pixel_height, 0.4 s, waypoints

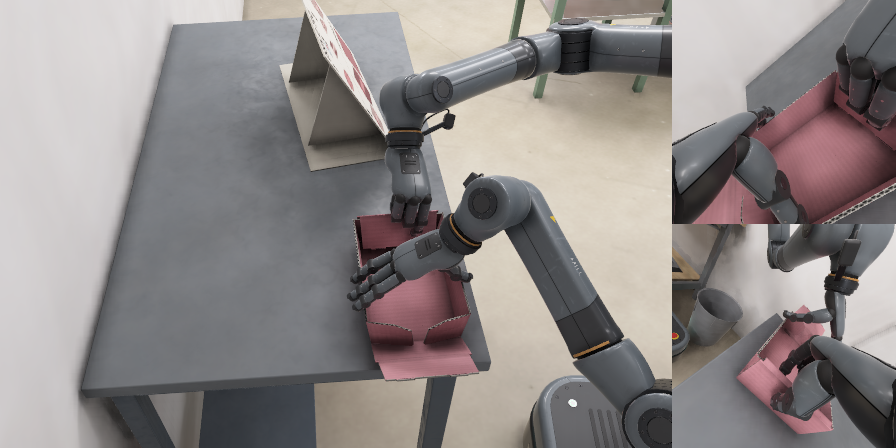R 105 796 759, -13 98 -12, 14 -10 -99, 9, tips 17 28 124, 25 64 125, 6 44 75, -13 40 66. L 104 791 608, 4 100 1, 99 -4 10, 96, tips 16 36 107, 33 -141 98, 6 -149 106, -22 -144 98. Base. Camera 845, -2 72 69, 100 3 0

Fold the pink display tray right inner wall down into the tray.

R407222048500500500496t501503500i500498500m500500500r500500500 L413286055500500501500t500500499i499511510m500514506r501510506 B500500500
